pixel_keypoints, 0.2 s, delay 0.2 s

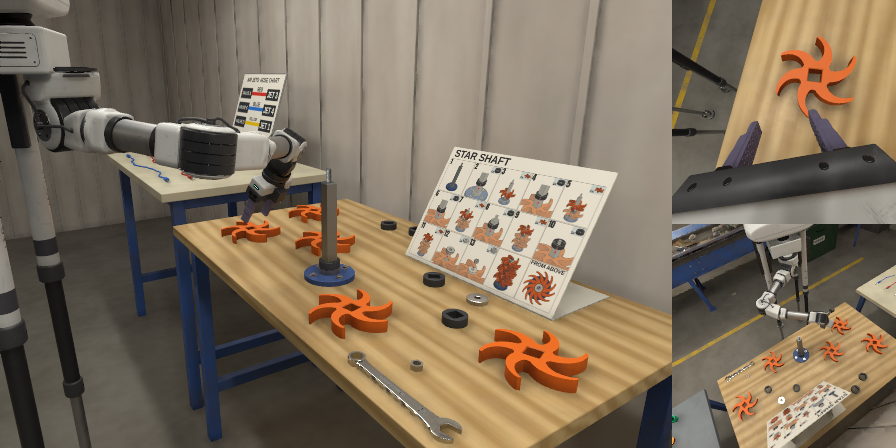R -209 -26 1324, -44 72 53, 55 -25 80, 66. Base. Camera 446, 0 -96 -29

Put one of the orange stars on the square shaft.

R442428530414485529435474528 B500500500
